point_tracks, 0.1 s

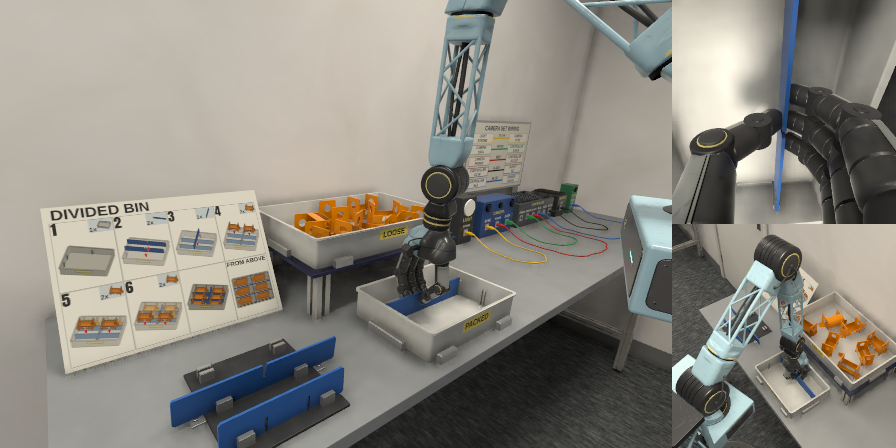R 203 167 890, -11 92 37, -61 -35 71, 0, tips 0 -12 175, 30 10 178, 0 9 177, -30 8 177. Camera 454, 4 -96 -28
0: (429.5, 247.7, 0.846)
1: (422.7, 294.7, 0.883)
2: (416.3, 290.6, 0.897)
3: (0.000, -0.012, 0.175)
4: (0.030, 0.010, 0.178)
5: (0.000, 0.009, 0.177)
6: (-0.030, 0.008, 0.177)

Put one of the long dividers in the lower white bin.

0: (429.5, 247.9, 0.846)
1: (422.7, 294.9, 0.883)
2: (416.3, 290.9, 0.897)
3: (0.000, -0.014, 0.175)
4: (0.030, 0.011, 0.177)
5: (0.000, 0.011, 0.177)
6: (-0.030, 0.010, 0.177)
